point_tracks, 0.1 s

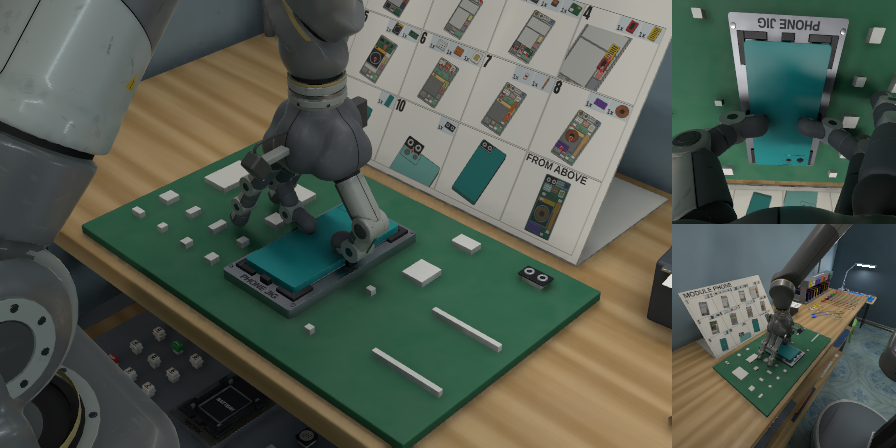R -14 19 1161, 3 83 56, -70 -38 60, 31, tips 0 -29 154, 30 107 170, 0 25 156, -30 110 169. Base. Camera 692, -2 -83 -55
0: (318.7, 144.8, 1.094)
1: (338.9, 249.2, 1.145)
2: (306.9, 231.1, 1.176)
3: (0.000, -0.029, 0.154)
4: (0.030, 0.107, 0.170)
5: (0.000, 0.025, 0.156)
6: (-0.030, 0.110, 0.169)
base: (0.000, 0.000, 0.000)

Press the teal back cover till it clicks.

0: (320.1, 155.6, 1.101)
1: (337.9, 258.5, 1.154)
2: (307.9, 241.1, 1.182)
3: (0.000, -0.028, 0.157)
4: (0.030, 0.100, 0.174)
5: (0.000, 0.023, 0.158)
6: (-0.030, 0.108, 0.170)
